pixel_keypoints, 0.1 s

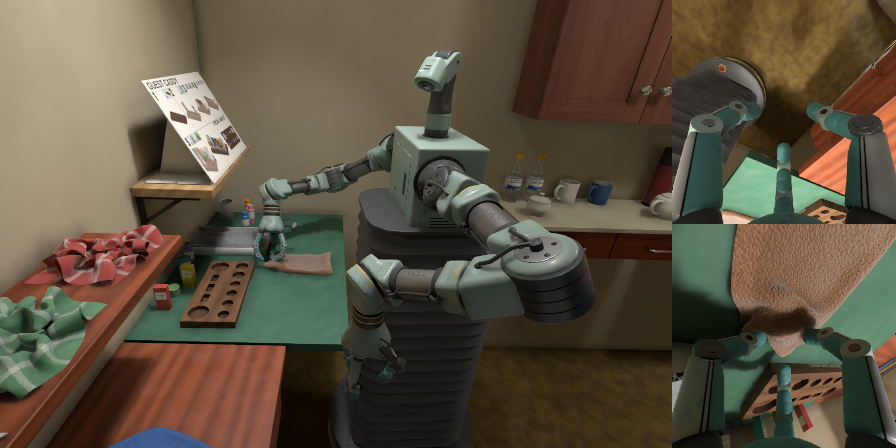R -233 119 1319, -2 100 -1, 2 -1 -100, 49, tips 0 -32 146, 28 16 147, -28 16 146. L 55 315 761, -3 90 43, -44 37 -82, 60, tips 0 38 146, 33 -19 146, -33 -19 146. Base. Camera 1511, 4 -90 -43

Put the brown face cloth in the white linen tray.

R436497505437546509433548501t500497500i500500500m500500500 L530659500519746504532708497t500500500i500500500m500500500 B500500500
